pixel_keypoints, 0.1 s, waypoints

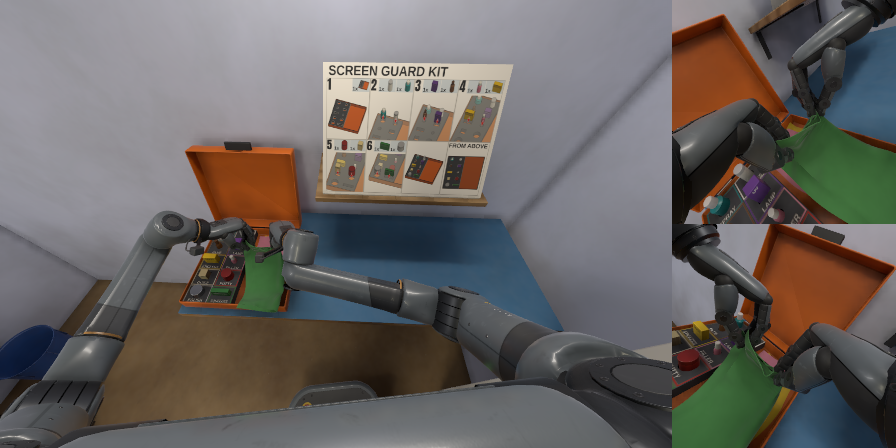R -189 68 697, -32 54 78, -31 -84 45, 0, tips 16 37 125, 24 51 125, 6 50 125, -13 47 121. L -276 66 706, 27 64 72, -57 71 -41, 0, tips 17 -38 123, 24 -54 125, 6 -54 124, -13 -49 121. Base. Head -5 50. Camera 718, 0 -64 -77

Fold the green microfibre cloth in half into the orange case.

R447500540443535534440523539t501513496i499493497m500497498r500500500 L393491544414530535417524535t501494498i500506498m500501499r500499500 B500500500 E501500
